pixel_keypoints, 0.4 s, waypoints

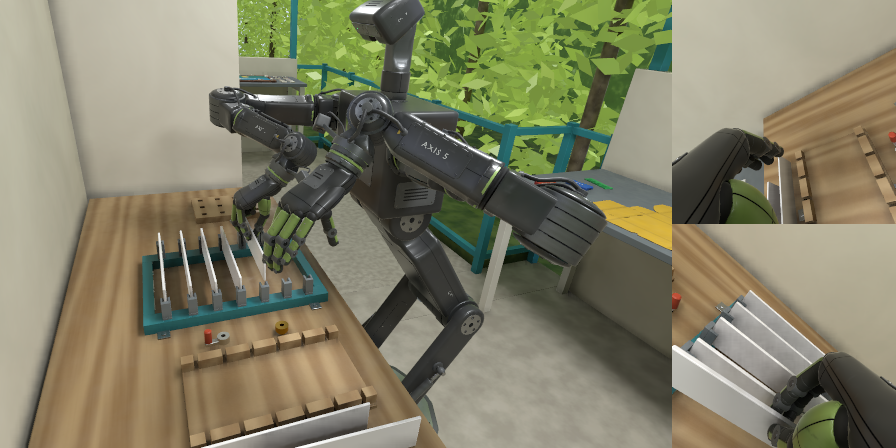R -197 21 999, -12 88 46, -92 7 -38, 0, tips 15 39 124, 24 54 126, 7 54 125, -10 39 58, -22 42 51. L -51 38 670, -6 90 43, 80 -22 56, 96, tips 15 12 123, 21 -106 124, 4 -106 125, -13 -107 122, -28 -104 102. Base. Camera 1434, 7 -90 -43

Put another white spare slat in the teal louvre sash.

R418448506418517505413519508t502515495i498492497m500493497r500500500l500500500 L469426499496522500434550500 B500500500
